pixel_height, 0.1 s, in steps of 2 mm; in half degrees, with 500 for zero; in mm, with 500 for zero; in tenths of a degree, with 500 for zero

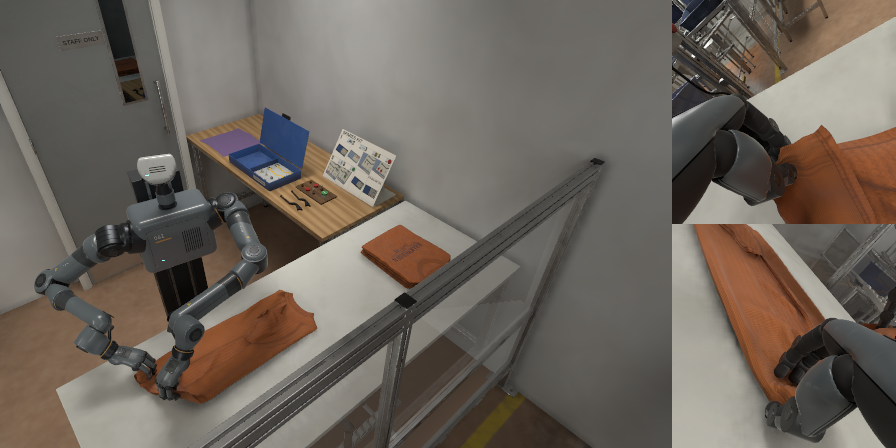R -645 1376 941, 18 98 0, 98 -18 -9, 30, tips 17 28 122, 26 71 124, 6 77 124, -15 76 121. L -490 1288 810, 1 100 1, 51 -1 86, 0, tips 18 -43 121, 25 -60 125, 6 -59 124, -13 -54 122. Base. Camera 2195, 1 60 80, 100 -2 0

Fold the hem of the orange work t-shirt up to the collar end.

R144369408499500498501t500498501i500499500m500498500r500495500 L172388454500500500499t503475488i498520492m500510495r500501499
